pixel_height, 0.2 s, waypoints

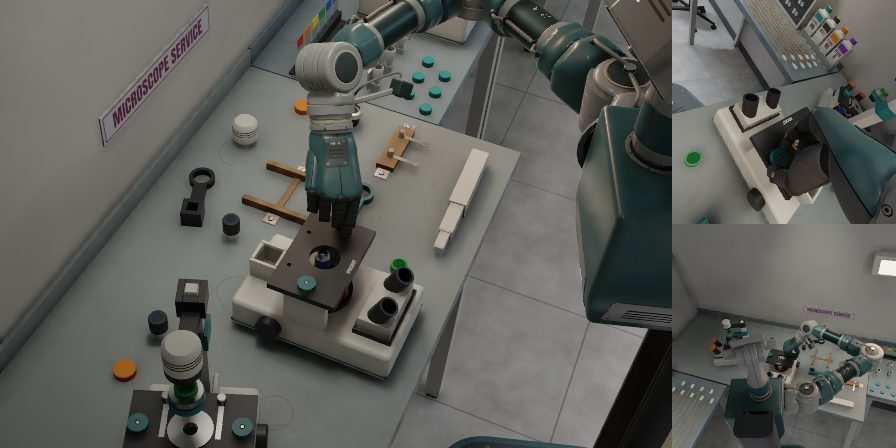R 60 1036 963, 1 100 -1, 12 -1 -99, 14, tips 18 26 124, 15 66 125, 7 45 69, -10 42 62, -21 40 56. Base. Camera 1186, 4 73 68, 100 -5 0

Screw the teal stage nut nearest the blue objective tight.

R342219151500500500498t487502500i511498500m500500500r500500500l500500500 B500500500
